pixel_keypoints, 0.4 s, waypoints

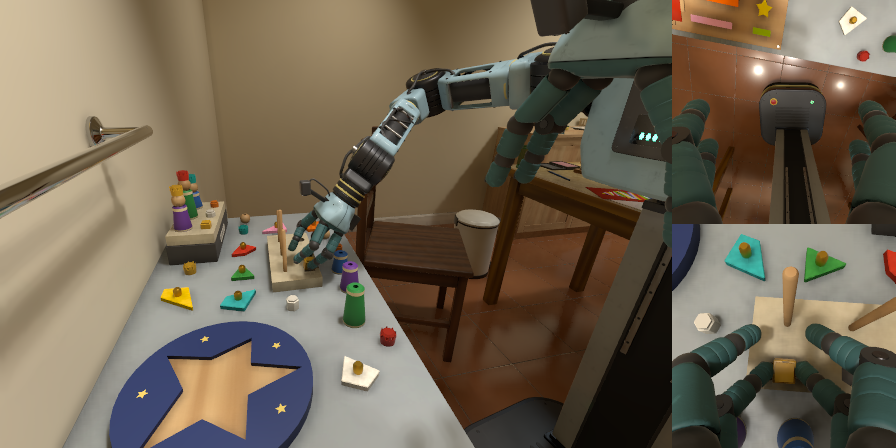R -63 60 653, -59 80 14, -31 -38 87, 34, tips 19 -25 131, 19 25 131, -19 16 133, -19 -16 133. L 188 -25 248, -1 92 39, -39 -37 84, 112, tips 19 66 131, 19 -66 131, -19 -66 131, -19 66 131. Base. Camera 368, 2 -92 -39

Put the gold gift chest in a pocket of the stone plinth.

R503474502471558498464537506t500501500i500500500m500494499r500505499 L808168501674420500858497500 B500500500
